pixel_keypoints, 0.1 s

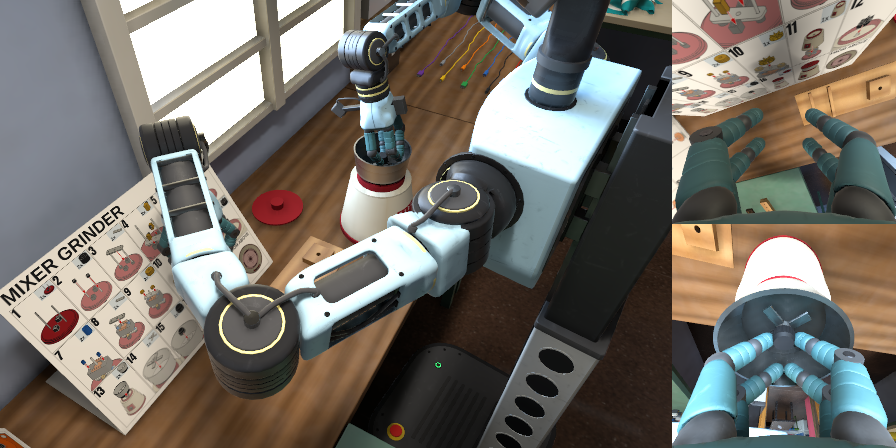R 109 -139 1013, 28 74 61, 29 -67 68, 18, tips 18 -17 131, 19 17 131, -19 8 128, -19 -8 128. L -215 53 820, 1 71 70, 76 -47 46, 43, tips 19 30 131, 19 -30 131, -19 -29 131, -19 30 131. Base. Camera 815, 0 -71 -70

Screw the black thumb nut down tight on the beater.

R542312506547402502555395487t500505498i500493497m500503500r500497500 L352465500386532501350562499t500500500i500500500m500501500r500500500 B500500500
